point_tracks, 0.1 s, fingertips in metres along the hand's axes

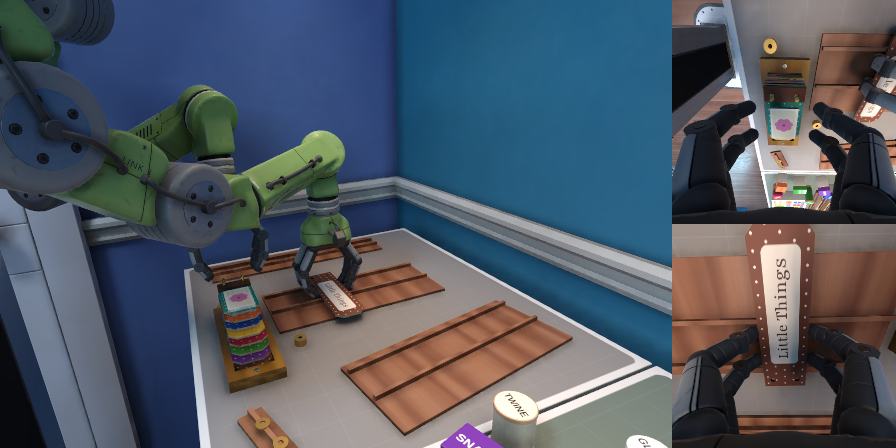R -15 120 807, 6 95 31, -93 17 -34, 53, tips 18 -34 146, 18 34 146, -18 34 146, -18 -34 146. L -175 71 688, 13 98 12, 93 -16 33, 64, tips 18 40 147, 18 -40 147, -18 -39 146, -18 40 147. Base. Camera 386, -5 -95 -31
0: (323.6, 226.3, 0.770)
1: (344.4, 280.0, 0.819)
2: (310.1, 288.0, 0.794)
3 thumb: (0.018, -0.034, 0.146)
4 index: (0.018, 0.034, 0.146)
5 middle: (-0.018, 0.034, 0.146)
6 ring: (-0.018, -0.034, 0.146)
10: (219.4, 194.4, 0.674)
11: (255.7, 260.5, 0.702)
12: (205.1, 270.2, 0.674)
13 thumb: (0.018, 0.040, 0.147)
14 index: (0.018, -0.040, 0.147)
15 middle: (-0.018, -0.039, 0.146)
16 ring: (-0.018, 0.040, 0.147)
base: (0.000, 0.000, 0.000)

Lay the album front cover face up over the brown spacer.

0: (323.4, 220.2, 0.761)
1: (341.1, 275.6, 0.808)
2: (313.4, 281.9, 0.788)
3 thumb: (0.018, -0.032, 0.146)
4 index: (0.018, 0.029, 0.146)
5 middle: (-0.018, 0.030, 0.146)
6 ring: (-0.018, -0.029, 0.146)
10: (220.6, 186.7, 0.674)
11: (250.4, 254.2, 0.699)
12: (213.2, 261.3, 0.677)
13 thumb: (0.018, 0.028, 0.147)
14 index: (0.018, -0.028, 0.147)
15 middle: (-0.018, -0.027, 0.147)
16 ring: (-0.018, 0.028, 0.147)
